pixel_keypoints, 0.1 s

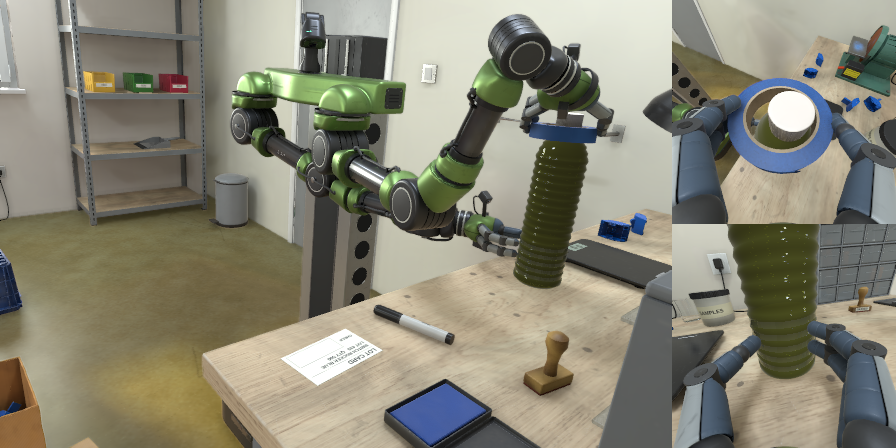R 378 42 1002, 47 28 -84, -88 10 -46, 51, tips 0 -35 145, 12 34 147, -12 34 146. L 410 -176 888, 37 30 88, 88 21 -44, 99, tips 0 58 146, 12 -54 147, -12 -61 147. Camera 550, 6 -94 -32

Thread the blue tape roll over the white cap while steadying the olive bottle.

R643504500696526499673533502t500501500i500499500m500499500 L727313506756369510694359502t500488501i500503500m500519502
